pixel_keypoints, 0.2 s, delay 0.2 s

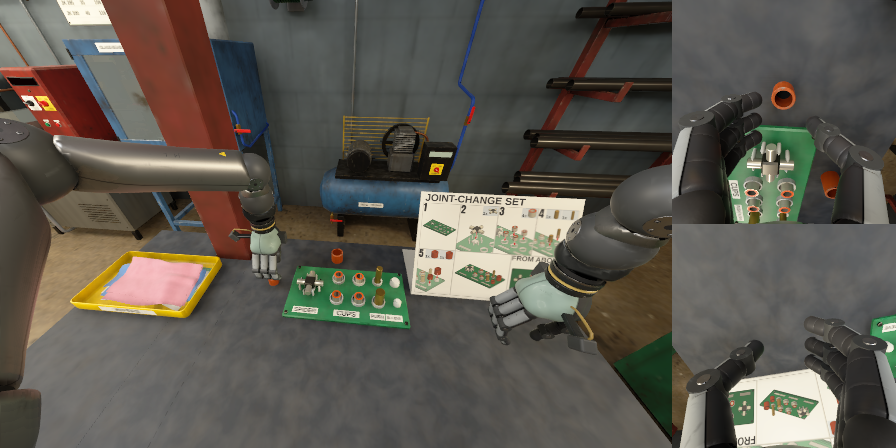R 357 206 435, 0 79 61, -97 -14 18, 42, tips 0 -30 145, 23 29 147, 0 29 146, -23 29 147. L -183 124 659, 0 79 61, 11 -61 79, 46, tips 0 33 145, 23 -31 147, 0 -31 147, -23 -31 146. Base. Head 6 37. Camera 560, 0 -79 -61

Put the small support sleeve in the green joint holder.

R718601500702663499662651501t500500500i500500500m500500500r500500500 L427520511439551514431579505t500500500i500500500m500500500r500500501 B500500500
